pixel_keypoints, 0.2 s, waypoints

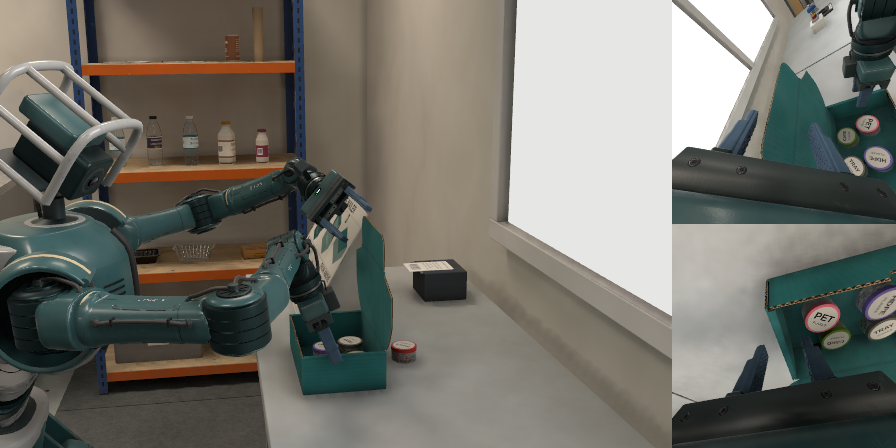R -5 231 1388, 38 89 26, -15 -22 96, 45. L 35 -5 1525, 54 49 -68, -62 78 8, 67. Base. Camera 1414, -1 -98 -22

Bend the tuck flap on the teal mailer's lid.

R471616503499711503494690503 L485453500 B500500500
